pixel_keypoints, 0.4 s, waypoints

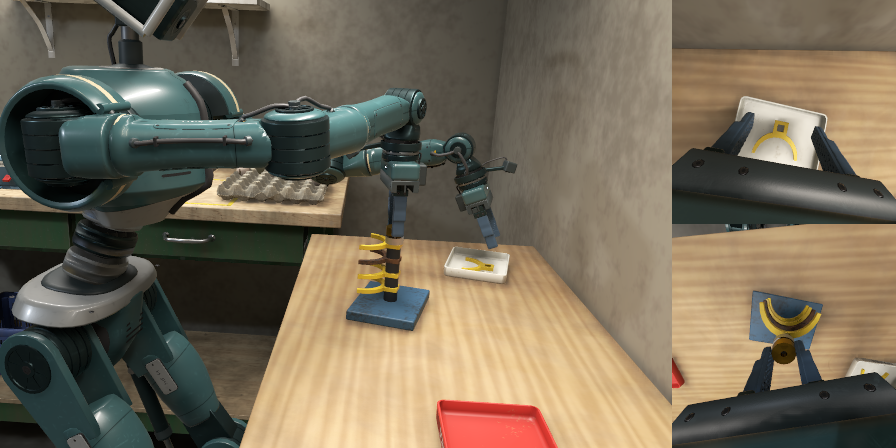R 106 5 1061, -4 96 27, -9 -27 96, 30. L 343 29 1313, 37 92 12, -30 24 -92, 80. Base. Camera 441, 4 -96 -27

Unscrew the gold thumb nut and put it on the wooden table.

R563399499561502514555498485 L636442500 B500500500
